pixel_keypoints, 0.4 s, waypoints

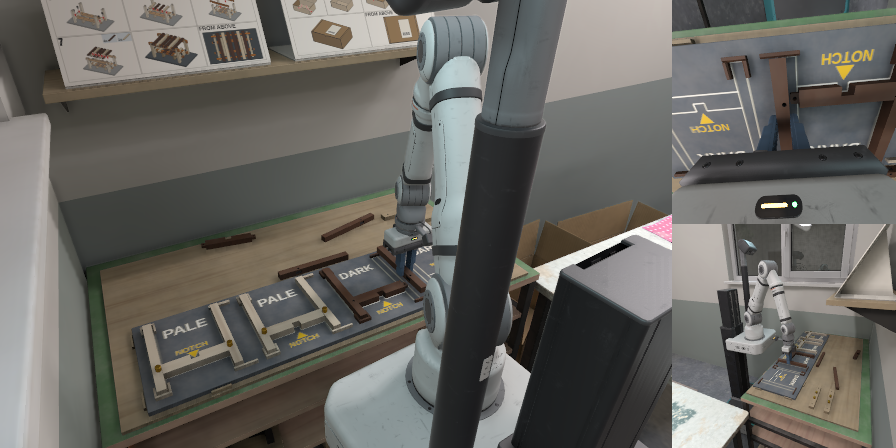R 172 112 1163, 0 84 54, -89 24 -39, 17. Base. Camera 751, -1 -86 -51

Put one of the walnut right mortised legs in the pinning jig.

R570510502570567500563570506 B500500500
